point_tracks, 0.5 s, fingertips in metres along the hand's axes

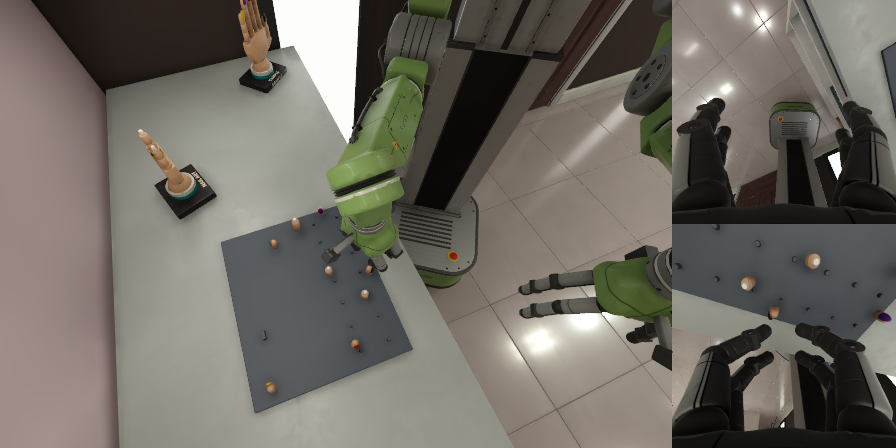R 68 46 596, 14 38 92, -65 -67 37, 26, tips 18 -21 146, 18 21 147, -18 21 146, -18 -21 147. L 366 132 461, 1 48 88, -97 -20 13, 126, tips 18 74 147, 18 -74 147, -18 -74 147, -18 74 147. Base. Camera 638, -1 -48 -87
0: (367.8, 223.4, 0.486)
1: (378.4, 254.9, 0.588)
2: (362.2, 238.5, 0.605)
3 thumb: (0.018, -0.021, 0.146)
4 index: (0.018, 0.021, 0.147)
5 middle: (-0.018, 0.021, 0.146)
6 ring: (-0.018, -0.021, 0.147)
10: (649.5, 287.2, 0.356)
11: (527.7, 299.8, 0.470)
12: (632.1, 323.3, 0.452)
13 thumb: (0.018, 0.074, 0.147)
14 index: (0.018, -0.074, 0.147)
15 middle: (-0.018, -0.074, 0.147)
16 ring: (-0.018, 0.074, 0.147)
base: (0.000, 0.000, 0.000)

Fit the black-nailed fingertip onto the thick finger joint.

0: (376.1, 232.9, 0.499)
1: (385.9, 261.4, 0.601)
2: (369.0, 246.0, 0.617)
3 thumb: (0.018, -0.020, 0.146)
5 middle: (-0.018, 0.020, 0.147)
6 ring: (-0.018, -0.020, 0.147)
10: (649.5, 287.4, 0.356)
11: (527.7, 299.8, 0.470)
12: (632.2, 323.3, 0.452)
